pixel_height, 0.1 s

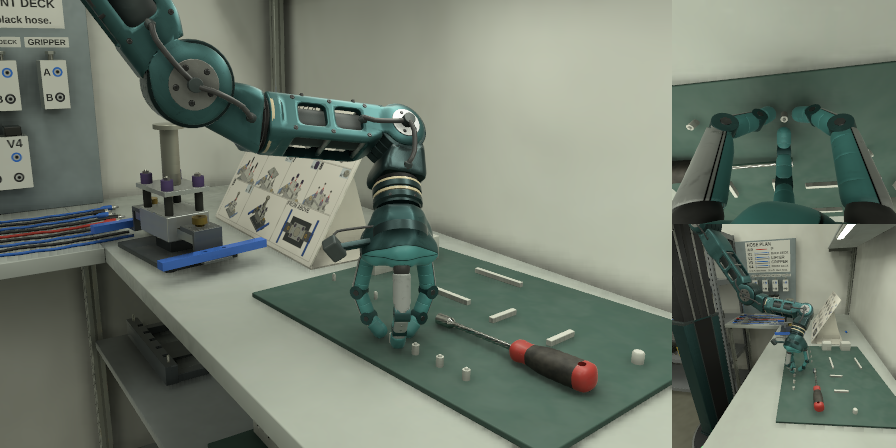R 75 336 757, 0 100 0, -3 0 100, 22, tips 0 -20 153, 17 10 152, -16 9 152. Base. Camera 361, 0 26 97, 100 0 0

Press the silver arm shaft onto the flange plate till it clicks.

R395328025500500500499t500500500i499500500m500501500 B500500500
